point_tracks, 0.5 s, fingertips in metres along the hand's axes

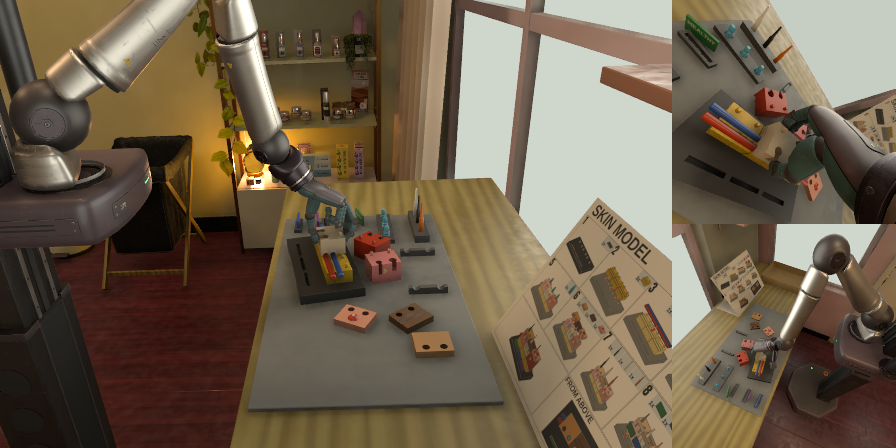R -12 27 1157, 6 97 24, 98 -10 16, 47, tips 15 15 124, 24 77 125, 7 78 125, -10 43 56, -22 41 51. Base. Camera 615, -4 -90 -43
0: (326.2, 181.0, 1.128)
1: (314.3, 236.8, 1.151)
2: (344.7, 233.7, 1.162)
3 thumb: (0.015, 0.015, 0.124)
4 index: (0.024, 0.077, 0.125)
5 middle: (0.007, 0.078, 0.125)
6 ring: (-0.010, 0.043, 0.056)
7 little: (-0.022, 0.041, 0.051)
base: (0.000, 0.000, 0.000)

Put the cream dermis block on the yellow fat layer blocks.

0: (326.2, 184.2, 1.130)
1: (317.7, 239.4, 1.155)
2: (341.4, 237.0, 1.163)
3 thumb: (0.017, 0.038, 0.119)
4 index: (0.022, 0.065, 0.123)
5 middle: (0.006, 0.066, 0.123)
6 ring: (-0.010, 0.044, 0.055)
7 little: (-0.021, 0.041, 0.051)
